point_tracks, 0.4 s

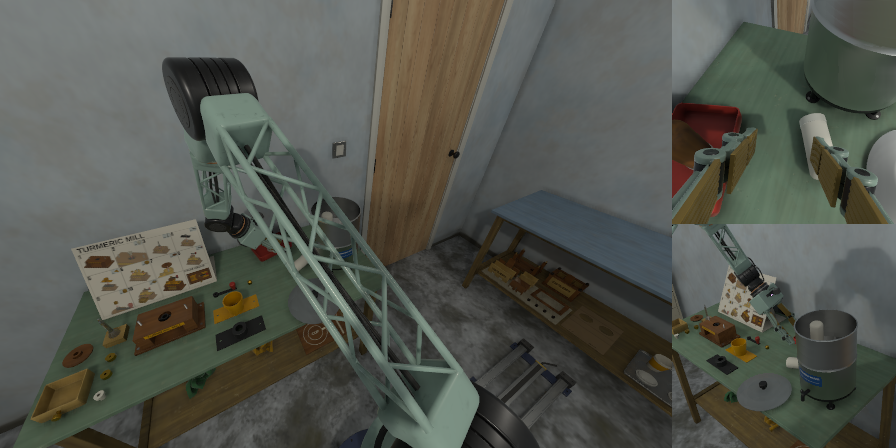R -261 107 1055, 43 39 82, 64 51 -58, 72. Camera 1588, 0 -81 -59
0: (262.0, 237.0, 0.957)
1: (275.0, 240.3, 1.081)
2: (284.6, 251.3, 1.028)

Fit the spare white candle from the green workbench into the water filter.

0: (268.7, 255.9, 0.927)
1: (279.9, 254.6, 1.054)
2: (293.5, 263.4, 1.010)
